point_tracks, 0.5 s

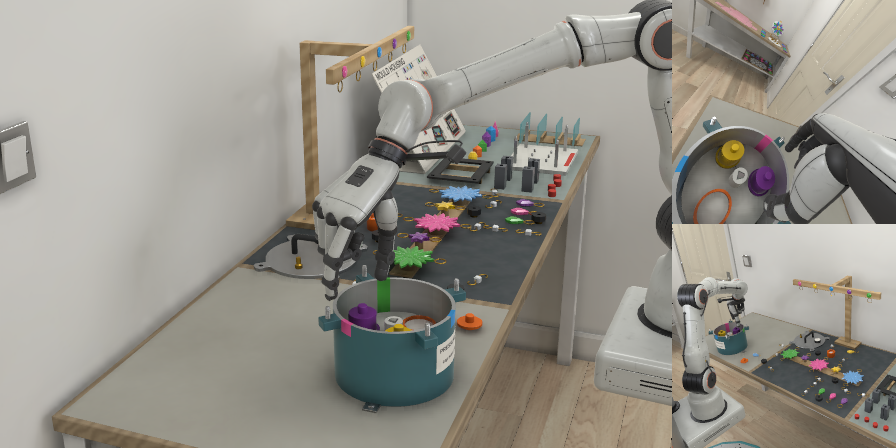R 40 87 1458, 0 94 35, -73 24 -64, 55, tips 21 19 177, 20 129 177, 9 62 105, -14 57 93, -30 56 85. Base. Camera 790, -3 -93 -37
0: (359.9, 206.9, 1.416)
1: (375.7, 270.5, 1.482)
2: (342.7, 283.5, 1.434)
3: (0.021, 0.019, 0.177)
4: (0.020, 0.129, 0.177)
5: (0.009, 0.062, 0.105)
6: (-0.014, 0.057, 0.093)
7: (-0.030, 0.056, 0.085)
base: (0.000, 0.000, 0.000)

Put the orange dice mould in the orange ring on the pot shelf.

0: (357.2, 177.9, 1.529)
1: (380.0, 236.5, 1.590)
2: (345.7, 246.3, 1.567)
4: (0.021, 0.113, 0.178)
